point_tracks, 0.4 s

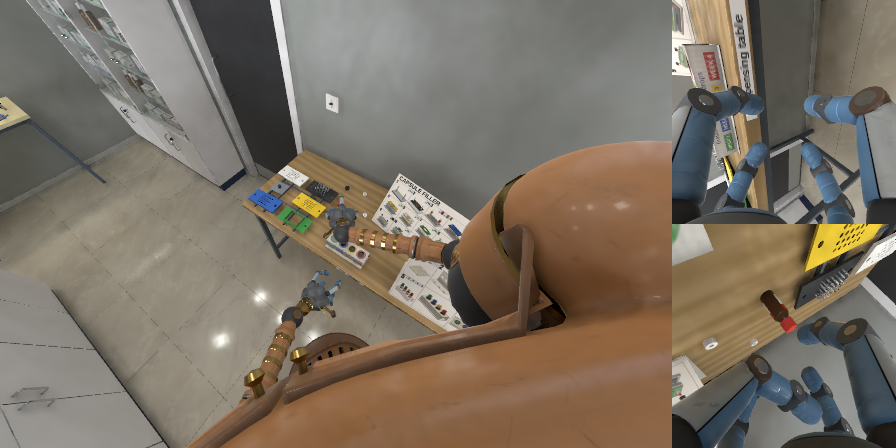R 27 -70 1149, -1 -37 93, -1 -93 -37, 0, tips 0 34 122, 34 0 179, 0 45 179, -35 0 179. L -31 288 1090, 48 -25 84, 34 94 8, 69, tips 0 44 179, 45 0 178, 0 -45 179, -44 0 179. Base. Head -25 57. Camera 1853, 0 -54 -84
0: (341.1, 217.5, 1.038)
1: (340.3, 211.2, 1.153)
2: (340.3, 207.5, 1.145)
3: (0.000, 0.034, 0.122)
4: (0.034, 0.000, 0.179)
5: (0.000, 0.045, 0.179)
6: (-0.035, 0.000, 0.179)
10: (315.0, 294.8, 0.989)
11: (331.7, 290.5, 1.094)
12: (325.5, 273.7, 1.086)
13: (0.000, 0.044, 0.179)
14: (0.045, 0.000, 0.178)
15: (0.000, -0.045, 0.179)
16: (-0.044, 0.000, 0.179)
base: (0.000, 0.000, 0.000)
head: (-0.432, 0.994)

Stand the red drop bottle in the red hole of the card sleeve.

0: (341.2, 214.5, 1.047)
1: (340.1, 208.5, 1.162)
2: (340.1, 204.8, 1.155)
4: (0.034, 0.000, 0.178)
6: (-0.034, 0.000, 0.179)
10: (315.0, 294.9, 0.989)
11: (331.8, 290.6, 1.093)
12: (325.5, 273.6, 1.086)
13: (0.000, 0.045, 0.179)
16: (-0.045, 0.000, 0.179)
